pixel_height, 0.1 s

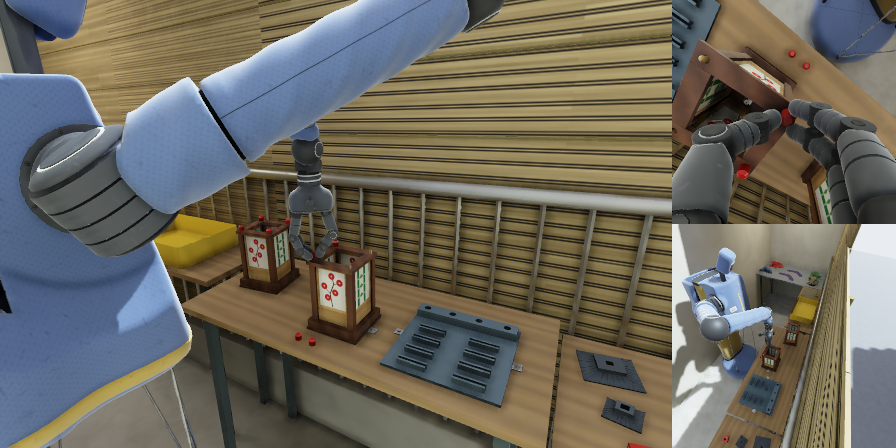R -72 371 918, 1 100 0, -100 1 0, 6, tips 0 -14 177, 15 14 178, -15 13 178. Base. Camera 595, -1 31 95, 100 4 0

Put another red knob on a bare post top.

R313251221500500500494t500505498i500498499m500495498 B500500500
